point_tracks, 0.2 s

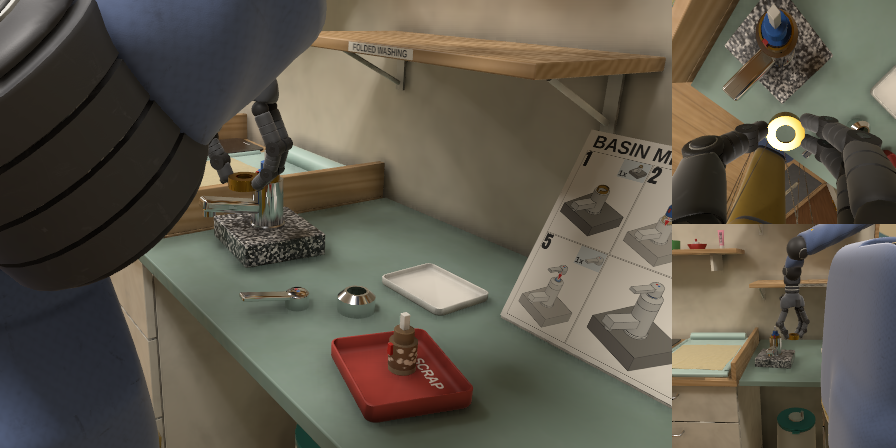R -144 -80 1010, -3 94 34, 94 14 -31, 39, tips 0 -31 176, 15 29 177, -15 32 178. Camera 439, 3 -94 -34
0: (241.5, 94.8, 0.970)
1: (226.2, 169.8, 1.020)
2: (260.1, 174.1, 1.001)
3: (0.000, -0.031, 0.176)
4: (0.015, 0.029, 0.177)
5: (-0.015, 0.032, 0.178)

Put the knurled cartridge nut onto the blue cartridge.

0: (249.9, 66.8, 0.996)
1: (236.9, 142.7, 1.036)
2: (264.8, 143.5, 1.037)
3: (0.000, -0.006, 0.167)
4: (0.015, 0.012, 0.171)
5: (-0.015, 0.010, 0.171)
